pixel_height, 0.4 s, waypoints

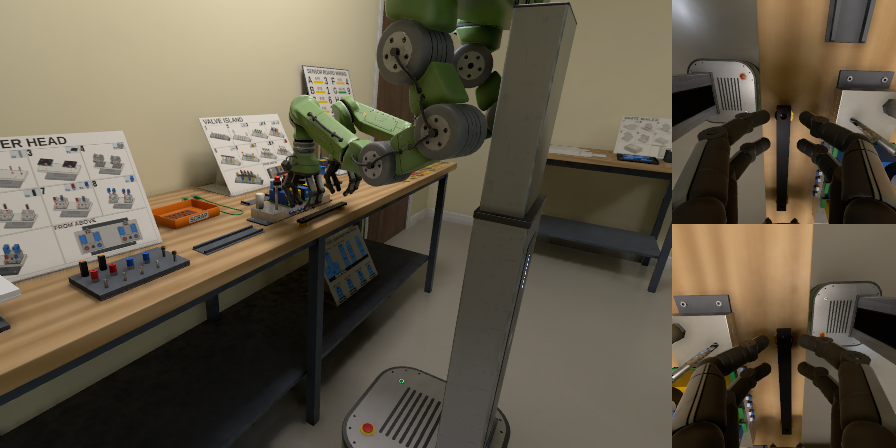R 33 328 1252, -1 100 0, 84 0 -54, 31, tips 18 -24 146, 18 24 146, -18 24 146, -18 -24 146. L -82 327 1074, 0 100 0, -84 0 54, 32, tips 18 24 146, 18 -24 146, -18 -24 147, -18 24 146. Base. Camera 397, 1 34 94, 100 -4 0

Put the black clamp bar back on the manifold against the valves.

R341199033500500500496t500502500i500498500m500498500r500502500 L303214034500500500496t500498500i500503500m500504499r500497500 B500500500
